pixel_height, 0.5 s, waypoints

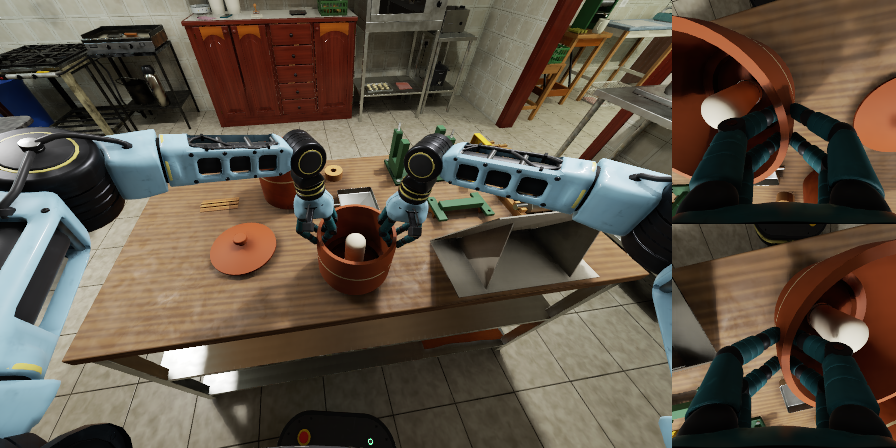R 139 458 366, -10 99 0, -99 -10 5, 1, tips 19 -9 130, 19 8 131, -19 8 131, -19 -9 130. L -38 457 375, 10 100 -1, -99 10 6, 1, tips 19 11 130, 19 -6 130, -19 -6 130, -19 12 130. Base. Camera 610, 0 75 66, 100 0 0

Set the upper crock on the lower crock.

R441181334501500500499t500527484i500464472m500464472r500536474 L342178335500500499499t500476485i500535472m500535471r500463473 B500500500
